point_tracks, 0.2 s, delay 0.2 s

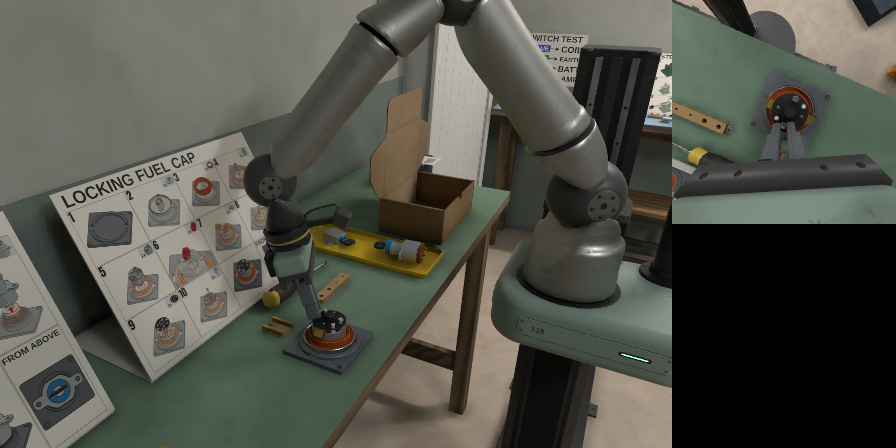R -36 135 845, 26 88 39, -2 41 -91, 8. Base. Camera 1327, 1 -91 -40
0: (290.3, 241.8, 0.798)
1: (312.9, 302.2, 0.858)
2: (311.8, 312.0, 0.832)
base: (0.000, 0.000, 0.000)

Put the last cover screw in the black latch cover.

0: (290.3, 242.8, 0.797)
1: (312.8, 303.3, 0.857)
2: (311.7, 313.0, 0.831)
